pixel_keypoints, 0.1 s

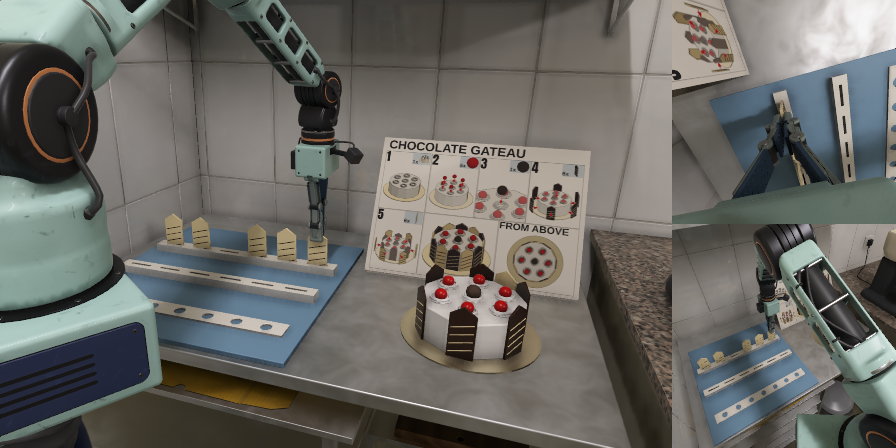R -37 15 1014, -1 94 34, -30 32 -90, 3. Base. Camera 1251, 2 -94 -33

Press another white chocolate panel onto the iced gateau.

R481412495483497492480500497 B500500500
